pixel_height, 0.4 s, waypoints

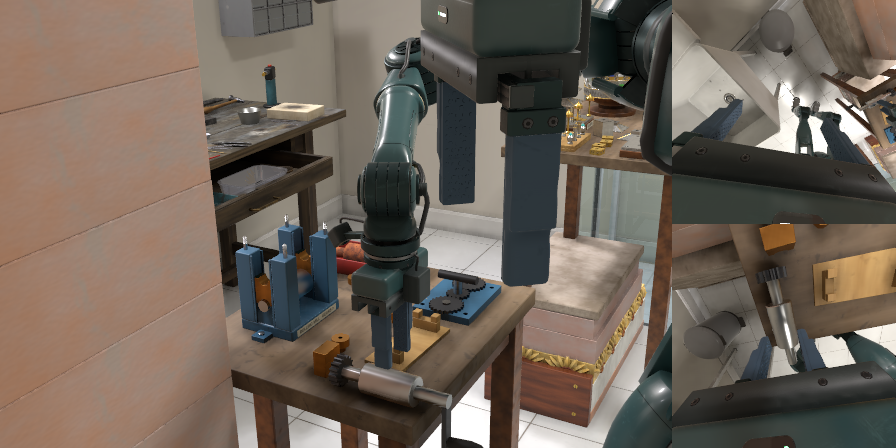R 49 489 866, 0 100 0, 53 0 85, 38. L 74 147 399, 0 100 0, -12 0 99, 110. Base. Camera 561, -2 35 94, 100 4 0

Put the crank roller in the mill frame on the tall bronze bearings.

R392382024500500500516 L486215414
